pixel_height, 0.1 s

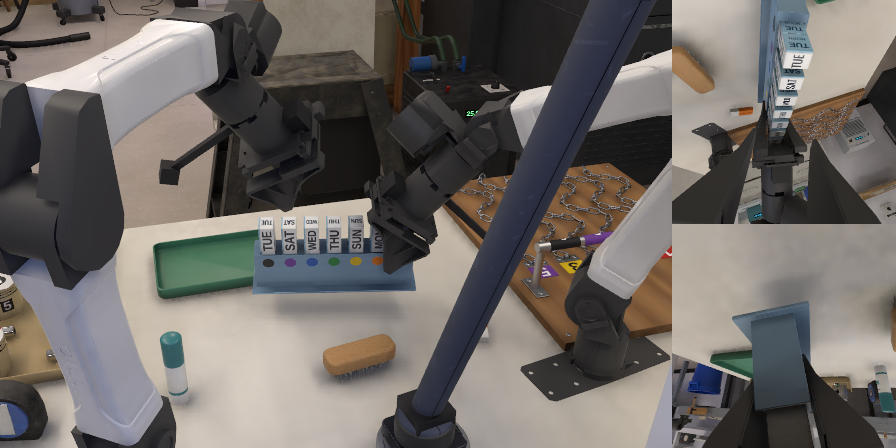R 77 534 833, -62 77 13, 3 19 -98, 31. L -64 399 785, 51 78 36, -1 -41 91, 49. Camera 619, 0 50 87, 100 0 0

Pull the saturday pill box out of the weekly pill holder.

R391247102512500500490 L284188219500499499500
